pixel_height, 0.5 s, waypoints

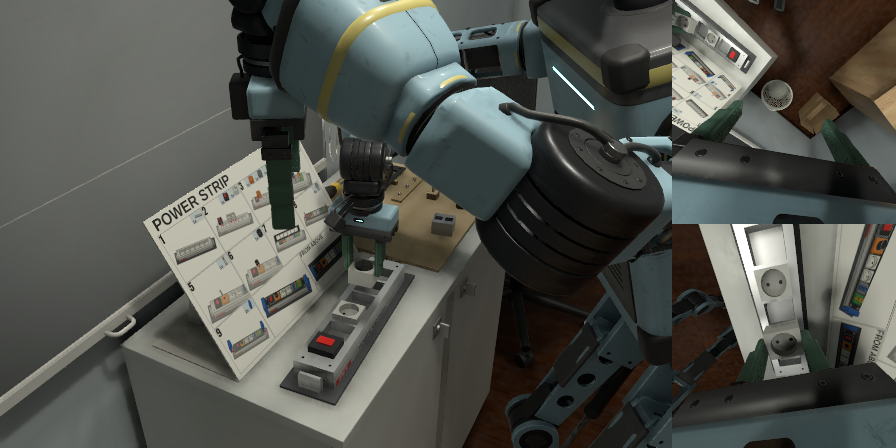R 33 647 948, 0 100 1, -93 0 38, 45. L -57 294 574, 0 100 0, 1 0 -100, 110. Base. Camera 753, -1 51 86, 100 2 0

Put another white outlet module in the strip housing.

R358278093500506501491 L286185459 B500500500
